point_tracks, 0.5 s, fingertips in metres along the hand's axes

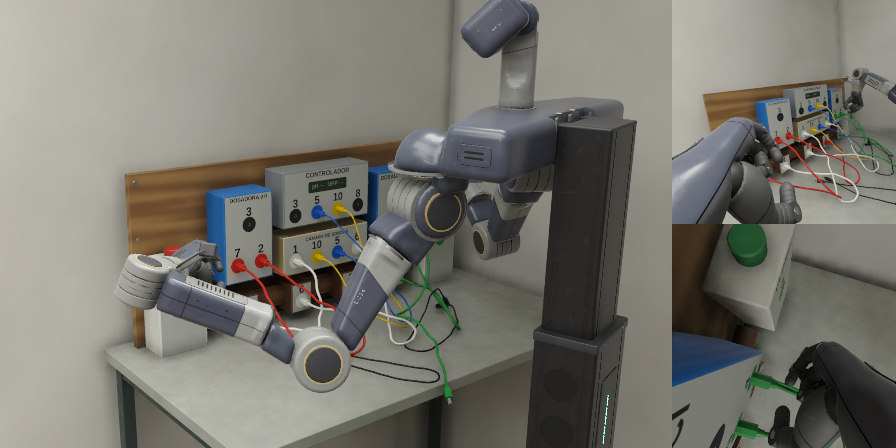R 204 9 2173, -70 70 14, 65 54 54, 13, tips 15 28 106, 18 68 107, 6 44 68, -10 42 61, -22 40 55. L -201 100 1444, 49 50 71, 19 74 -65, 13, tips 17 -27 106, 17 -67 107, 6 -43 74, -10 -40 66, -22 -39 60. Base. Camera 769, 1 -97 -26
0: (443.2, 194.7, 2.156)
1: (407.6, 223.2, 2.164)
2: (414.9, 229.7, 2.181)
3 thumb: (0.015, 0.028, 0.106)
4 index: (0.018, 0.068, 0.107)
5 middle: (0.006, 0.044, 0.068)
6 ring: (-0.010, 0.042, 0.061)
7 little: (-0.022, 0.040, 0.055)
10: (179.8, 247.1, 1.359)
11: (223.2, 286.6, 1.434)
12: (221.4, 272.2, 1.455)
13 thumb: (0.017, -0.027, 0.106)
14 index: (0.017, -0.067, 0.107)
15 middle: (0.006, -0.043, 0.074)
16 ring: (-0.010, -0.040, 0.066)
17 little: (-0.022, -0.039, 0.060)
base: (0.000, 0.000, 0.000)

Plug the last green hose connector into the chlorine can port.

0: (447.9, 193.1, 2.141)
1: (411.9, 221.8, 2.148)
2: (419.4, 228.5, 2.166)
3 thumb: (0.017, 0.027, 0.106)
4 index: (0.017, 0.068, 0.107)
5 middle: (0.006, 0.044, 0.074)
6 ring: (-0.010, 0.040, 0.065)
7 little: (-0.021, 0.039, 0.059)
10: (179.2, 247.4, 1.360)
11: (222.7, 286.8, 1.434)
12: (220.8, 272.4, 1.456)
13 thumb: (0.016, -0.028, 0.106)
16 ring: (-0.010, -0.040, 0.065)
17 little: (-0.021, -0.039, 0.060)
